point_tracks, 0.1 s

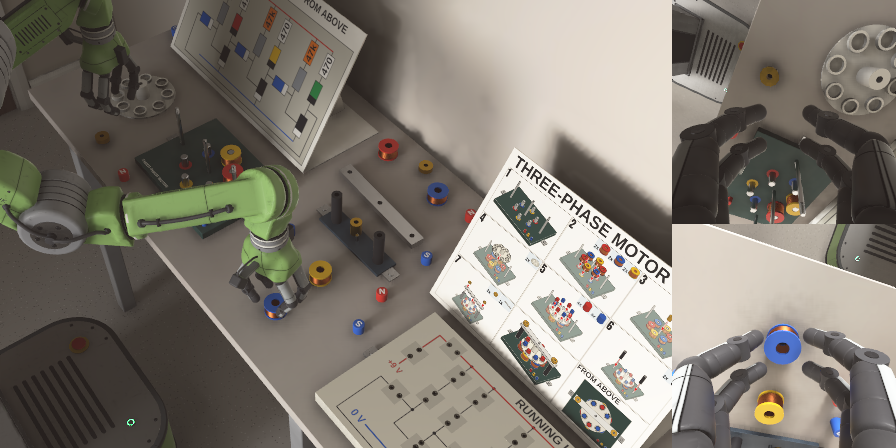R -103 121 1464, -1 66 75, -82 -43 37, 36, tips 18 -26 146, 18 26 146, -18 26 146, -18 -26 146. L -426 -241 1685, 0 66 75, 43 -68 59, 32, tips 19 24 146, 18 -24 146, -18 -25 146, -18 25 147. Base. Camera 2005, 0 -66 -75
0: (269.7, 249.8, 1.373)
1: (286.8, 303.0, 1.453)
2: (260.1, 287.5, 1.474)
3: (0.018, -0.026, 0.146)
4: (0.018, 0.026, 0.146)
5: (-0.018, 0.026, 0.146)
6: (-0.018, -0.026, 0.146)
10: (101.6, 47.4, 1.595)
11: (122.0, 89.7, 1.701)
12: (106.1, 105.9, 1.670)
13: (0.019, 0.024, 0.146)
14: (0.018, -0.024, 0.146)
15: (-0.018, -0.025, 0.146)
16: (-0.018, 0.025, 0.147)
base: (0.000, 0.000, 0.000)

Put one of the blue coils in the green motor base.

0: (270.5, 254.9, 1.382)
1: (287.7, 307.5, 1.462)
2: (261.1, 292.1, 1.482)
4: (0.018, 0.025, 0.146)
5: (-0.018, 0.025, 0.146)
10: (101.7, 47.5, 1.595)
11: (122.0, 89.7, 1.701)
12: (106.0, 106.0, 1.670)
